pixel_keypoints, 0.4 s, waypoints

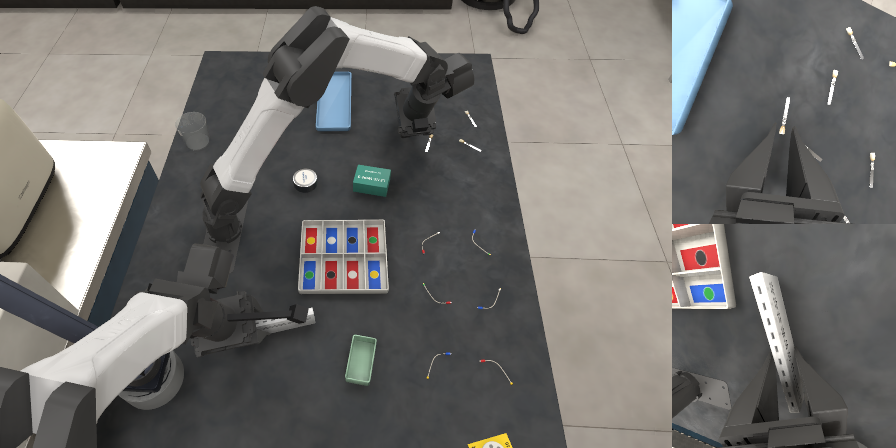R -123 173 831, 16 33 93, 18 92 -36, 27. L 159 -273 1111, -4 13 99, 99 -13 5, 20. Camera 1641, -3 -57 -82

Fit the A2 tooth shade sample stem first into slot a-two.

R403632500426631499429667501 L577302517576330515558334515
